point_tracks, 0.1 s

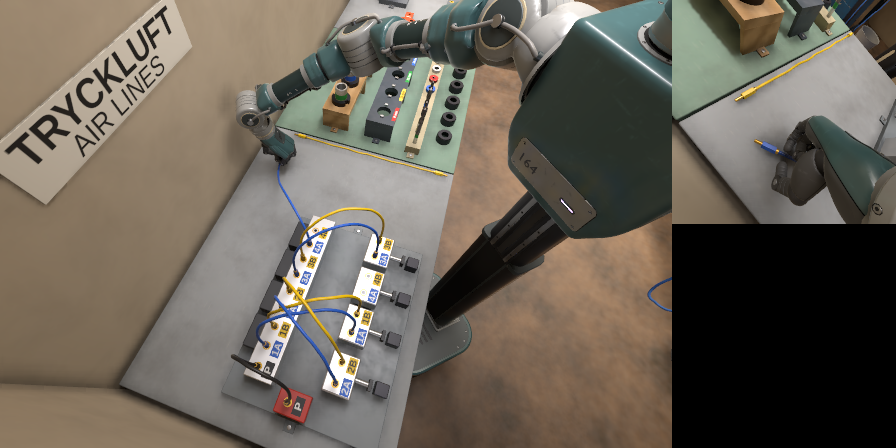R -188 -214 1018, -35 37 86, 94 16 31, 7, tips 18 31 107, 18 63 108, 6 43 74, -10 40 66, -22 39 59. Base. Camera 821, 2 -48 -88
0: (283.7, 132.6, 0.915)
1: (271.6, 154.7, 1.014)
2: (280.1, 156.7, 1.022)
3: (0.018, 0.031, 0.107)
4: (0.018, 0.063, 0.108)
5: (0.006, 0.043, 0.074)
6: (-0.010, 0.040, 0.066)
7: (-0.022, 0.039, 0.059)
base: (0.000, 0.000, 0.000)

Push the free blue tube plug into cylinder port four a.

0: (283.2, 133.4, 0.916)
1: (271.0, 155.5, 1.015)
2: (279.6, 157.4, 1.024)
